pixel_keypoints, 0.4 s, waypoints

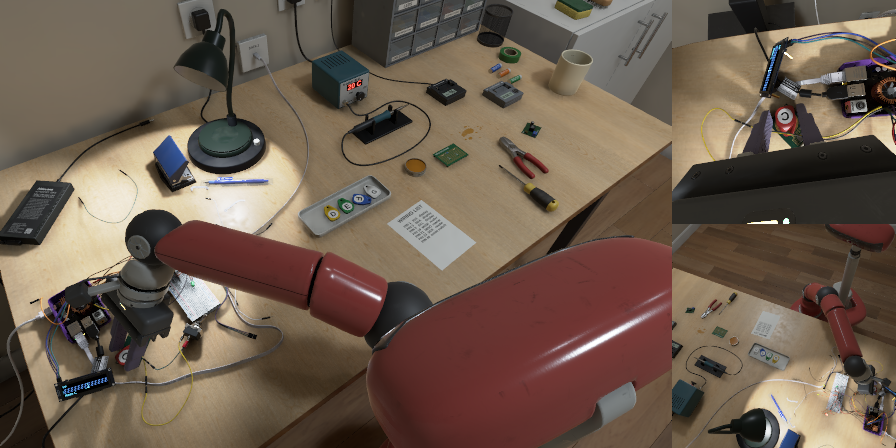R -334 203 693, -39 83 40, -73 -54 42, 35. Camera 693, 3 -63 -77

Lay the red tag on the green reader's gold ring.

R303602494296705496280674493
